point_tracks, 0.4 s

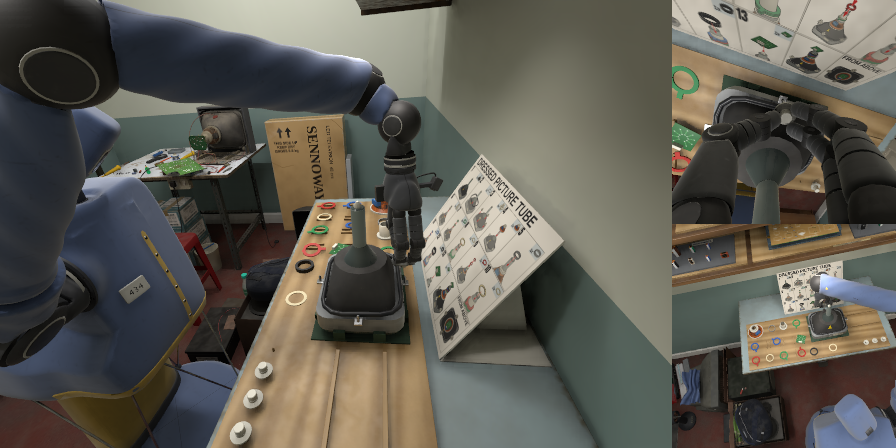R 139 61 667, 10 92 38, 12 37 -92, 9, tips 0 -15 176, 15 18 178, -15 14 178. Base. Camera 522, -8 -88 -48
0: (399.5, 197.9, 0.621)
1: (398.5, 248.6, 0.680)
2: (402.7, 254.8, 0.654)
3: (0.000, -0.015, 0.176)
4: (0.015, 0.018, 0.178)
5: (-0.015, 0.014, 0.178)
base: (0.000, 0.000, 0.000)

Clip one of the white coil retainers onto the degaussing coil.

0: (401.8, 211.1, 0.632)
1: (400.9, 260.5, 0.689)
2: (403.9, 265.1, 0.670)
3: (0.000, -0.011, 0.175)
4: (0.015, 0.012, 0.176)
5: (-0.015, 0.010, 0.177)
